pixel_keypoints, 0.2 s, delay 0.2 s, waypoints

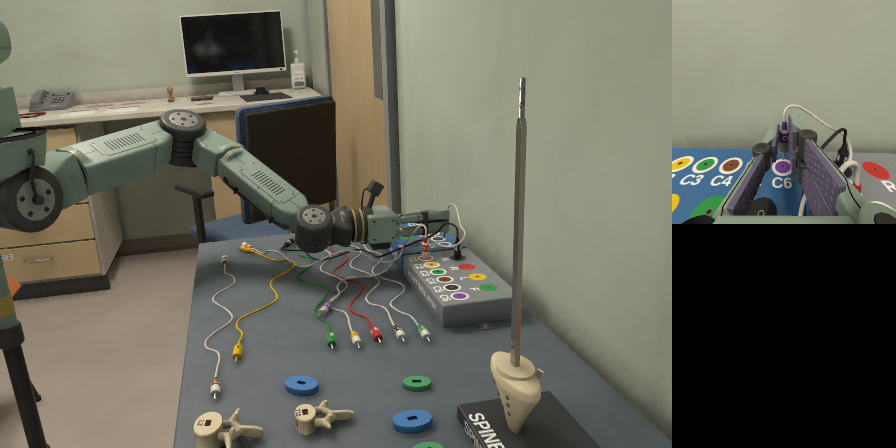R 199 -9 1216, 98 -8 17, 19 27 -94, 11. Base. Camera 1221, -6 -95 -30

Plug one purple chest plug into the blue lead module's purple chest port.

R541502502599493497602498506 B500500500
